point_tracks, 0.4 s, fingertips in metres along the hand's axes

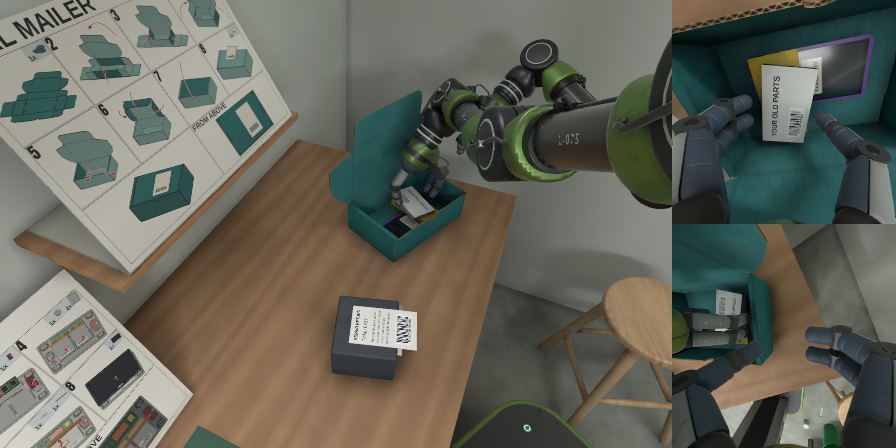R 307 -174 1043, -32 62 71, 72 -33 61, 42, tips 0 -30 129, 12 29 131, -12 29 131. L 187 -69 1044, 2 72 70, -90 32 -29, 68, tips 0 43 145, 12 -43 147, -12 -42 146. Camera 740, -1 -71 -70
0: (493.8, 108.5, 0.957)
1: (457.5, 152.6, 1.024)
2: (471.5, 146.6, 1.062)
3 thumb: (0.000, -0.030, 0.129)
4 index: (0.012, 0.029, 0.131)
5 middle: (-0.012, 0.029, 0.131)
10: (419.5, 151.9, 0.960)
11: (398.0, 199.5, 1.031)
12: (429.5, 188.4, 1.056)
13 thumb: (0.000, 0.043, 0.145)
14 index: (0.012, -0.043, 0.147)
15 middle: (-0.012, -0.042, 0.146)

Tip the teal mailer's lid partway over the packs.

0: (493.8, 108.4, 0.957)
1: (457.5, 152.6, 1.024)
2: (471.5, 146.5, 1.061)
3 thumb: (0.000, -0.031, 0.130)
5 middle: (-0.012, 0.029, 0.130)
10: (422.8, 132.2, 0.923)
11: (400.2, 182.9, 0.994)
12: (432.9, 171.9, 1.020)
